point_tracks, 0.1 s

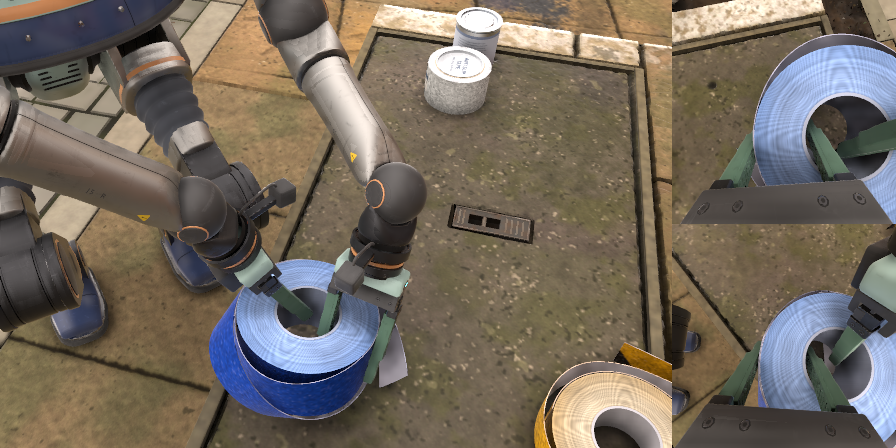R -60 92 843, 38 47 80, 53 60 -60, 58. L 12 169 797, -24 89 39, -91 -34 23, 56. Camera 794, 0 -66 -75
0: (244.1, 253.7, 0.747)
1: (275.1, 273.9, 0.866)
2: (304.0, 313.5, 0.819)
10: (369.7, 276.6, 0.750)
11: (316.9, 347.9, 0.806)
12: (373.2, 372.2, 0.788)

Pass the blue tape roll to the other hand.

0: (244.1, 253.7, 0.747)
1: (282.3, 283.6, 0.854)
2: (296.3, 302.9, 0.831)
10: (370.4, 275.5, 0.750)
11: (331.2, 353.3, 0.800)
12: (358.3, 365.1, 0.791)
